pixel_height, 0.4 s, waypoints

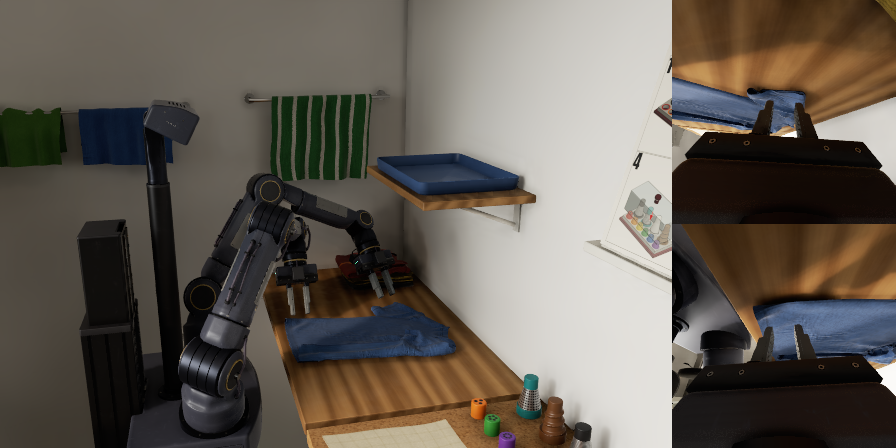R -105 685 1569, 11 88 -47, 97 0 22, 29. L 137 687 1693, 32 78 -54, 86 0 52, 30. Base. Camera 729, 0 27 96, 100 1 0

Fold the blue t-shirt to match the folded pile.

R292316021491504499500 L390301018501498500500 B500500500
